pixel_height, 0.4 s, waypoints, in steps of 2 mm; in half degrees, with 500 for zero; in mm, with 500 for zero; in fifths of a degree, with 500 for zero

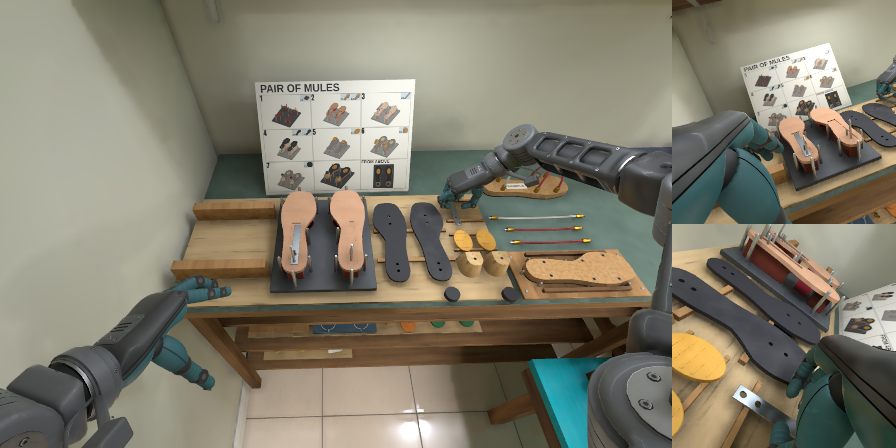R 322 614 566, -3 100 0, -100 -3 -4, 16, tips 17 25 107, 17 69 108, 6 43 74, -10 40 66. L -166 415 151, 37 91 18, 2 18 -98, 96, tips 15 12 123, 21 -106 124, 4 -106 125, -13 -107 122. Head -46 50. Camera 1521, 0 77 64, 100 0 0

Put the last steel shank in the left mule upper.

R452210448500500500501t500501500i500500500m500500500r500500499 L213332553 E501500
